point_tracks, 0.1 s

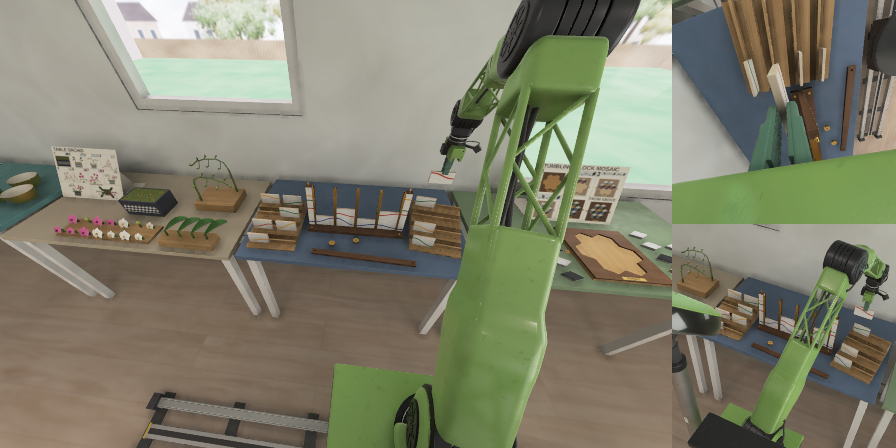R 461 -213 957, 0 72 70, -11 69 -71, 10. Base. Camera 1588, 0 -72 -70
0: (453.4, 146.2, 0.873)
1: (442.2, 171.3, 0.967)
2: (443.8, 175.0, 0.946)
base: (0.000, 0.000, 0.000)

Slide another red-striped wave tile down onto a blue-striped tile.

0: (453.4, 146.1, 0.873)
1: (442.3, 171.4, 0.966)
2: (443.8, 174.7, 0.947)
base: (0.000, 0.003, 0.000)
